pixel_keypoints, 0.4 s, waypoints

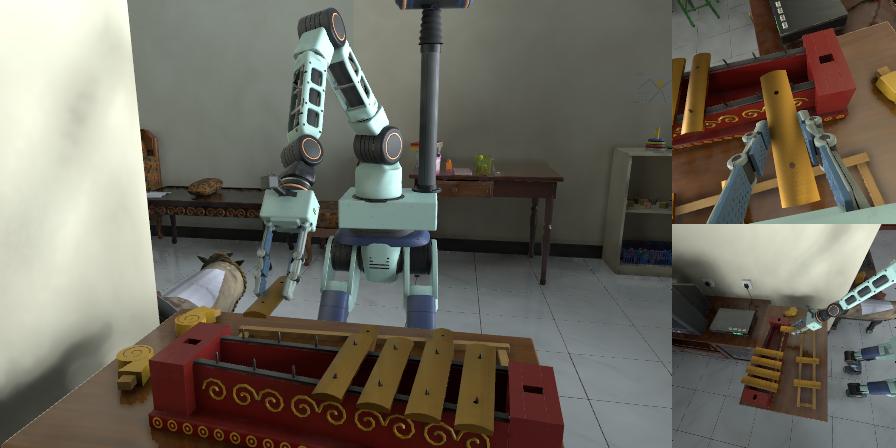R -108 109 908, -14 88 -45, -97 -4 23, 39. Base. Camera 1202, -1 -97 -23

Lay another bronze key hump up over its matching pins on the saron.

R477529380473634373451631371 B500500500
